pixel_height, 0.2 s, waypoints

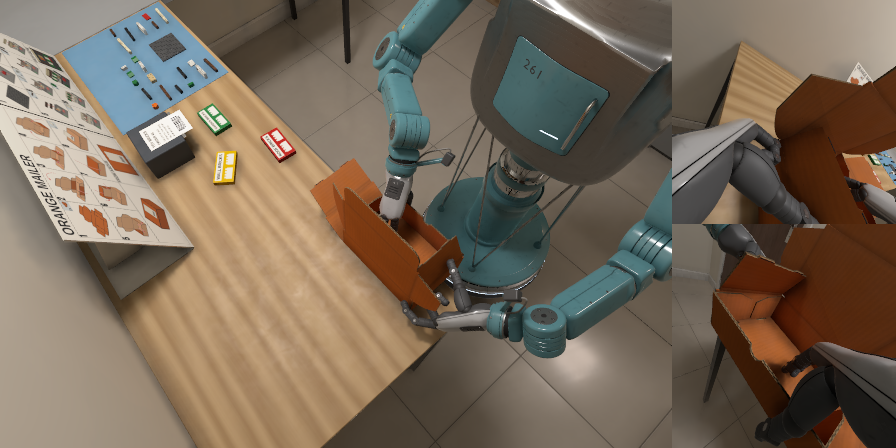R 96 872 436, 14 99 -1, -49 6 -87, 80, tips 15 4 125, 21 97 127, 5 100 123. L 138 820 269, -45 25 85, 75 -41 52, 76, tips 14 14 122, 21 -42 64, 6 -111 124. Base. Camera 892, -5 89 45, 100 6 0

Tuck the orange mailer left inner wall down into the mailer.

R398223000508500494499t500502500i500504499m500503503 L423279063488490496497t500499501i500500500m499504501 B500500500
